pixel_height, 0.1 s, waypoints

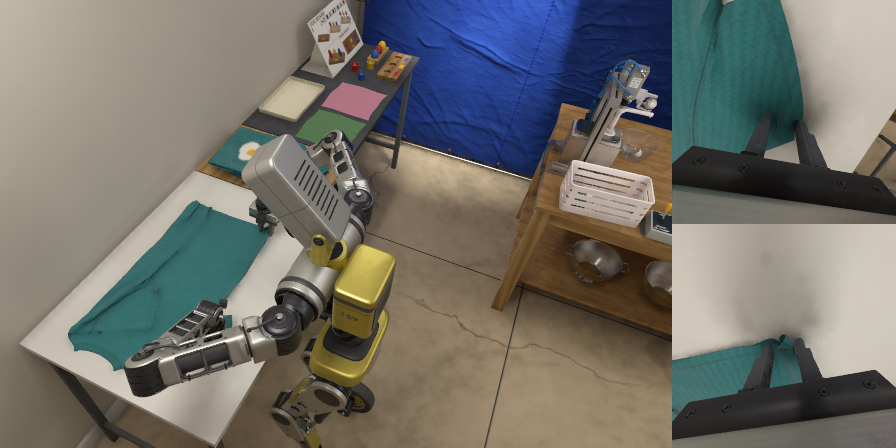R -204 1372 1246, -5 100 2, 91 5 -41, 31. L -299 1371 749, 0 100 0, 91 0 -41, 34. Base. Camera 1385, 3 73 68, 100 -4 0

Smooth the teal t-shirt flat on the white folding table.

R264230011500500499491 L215350011500500500490 B500500500
